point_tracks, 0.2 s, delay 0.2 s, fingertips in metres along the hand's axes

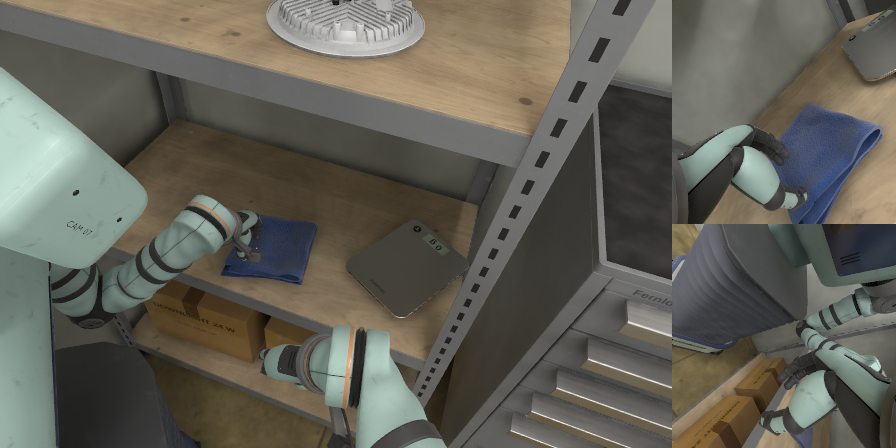R -53 206 616, 12 41 90, -95 -20 22, 41, tips 12 13 104, 18 66 105, 3 66 106. L -168 42 871, -5 63 78, -27 74 -61, 40, tips 13 -13 104, 17 -66 106, 3 -65 106. Camera 752, 6 -67 -74
0: (275.2, 360.4, 0.508)
1: (317.1, 378.5, 0.610)
2: (276.0, 366.3, 0.623)
3 thumb: (0.012, 0.013, 0.104)
4 index: (0.018, 0.066, 0.105)
5 middle: (0.003, 0.066, 0.106)
10: (241.5, 204.1, 0.778)
11: (242.6, 256.9, 0.853)
12: (254.5, 233.1, 0.890)
13 thumb: (0.013, -0.013, 0.104)
14 index: (0.017, -0.066, 0.106)
15 middle: (0.003, -0.065, 0.106)

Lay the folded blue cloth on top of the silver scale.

0: (275.2, 360.3, 0.508)
1: (317.1, 378.5, 0.610)
2: (276.1, 366.3, 0.623)
3 thumb: (0.013, 0.013, 0.104)
5 middle: (0.004, 0.066, 0.106)
10: (246.3, 202.1, 0.778)
11: (244.6, 255.0, 0.852)
12: (259.2, 232.3, 0.889)
13 thumb: (0.013, -0.012, 0.104)
